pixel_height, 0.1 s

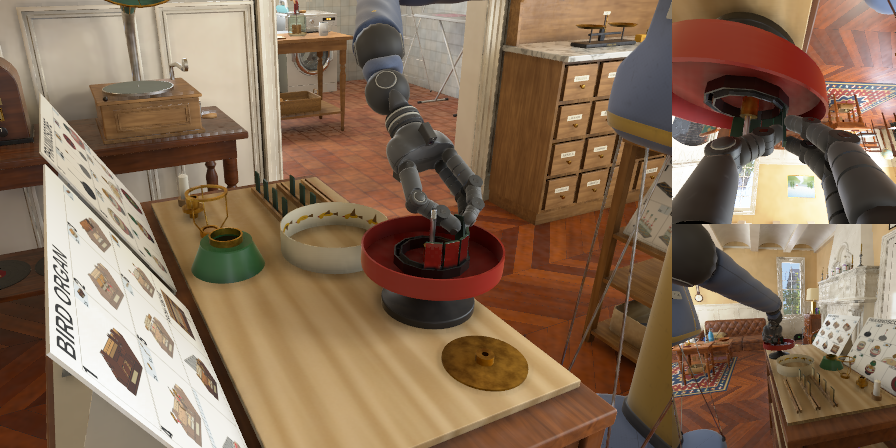R 183 353 780, 36 58 -73, 90 -3 43, 0, tips 0 -10 175, 15 9 178, -15 10 177. Camera 493, 0 42 91, 100 0 0

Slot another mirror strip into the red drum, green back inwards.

R454218139500499500500t500528484i500476487m500479490
